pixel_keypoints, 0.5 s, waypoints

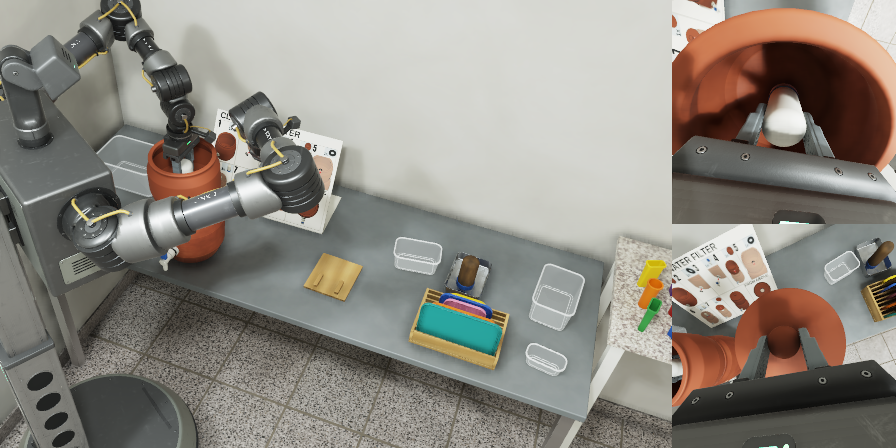R -123 -131 1719, 21 32 92, 86 38 -33, 41. L -423 -148 1924, -7 73 68, -38 61 -69, 48. Base. Camera 1523, 6 -73 -68

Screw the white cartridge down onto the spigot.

R436391499441414498458425500 L345367500338424507358417494 B500500500
